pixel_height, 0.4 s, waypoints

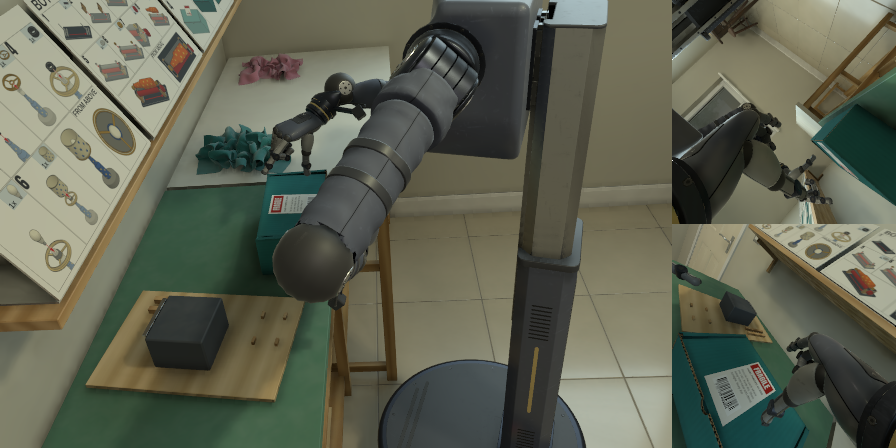R -177 715 1232, -34 90 -26, -71 -43 -55, 72, tips 15 -12 122, 15 105 124, 6 44 74, -10 41 66, -21 39 59. L -59 728 1043, -50 11 86, -83 -35 -43, 71, tips 15 12 123, 15 -105 123, 6 -43 74, -10 -40 66, -22 -39 59. Base. Camera 881, -5 58 82, 100 9 0

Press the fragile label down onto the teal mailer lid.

R286192147500496499501t500500500i500500500m500500500r500500500l500500500 L339219153500500500501t500500500i500499500m500500500r500500500l500500500 B500500500
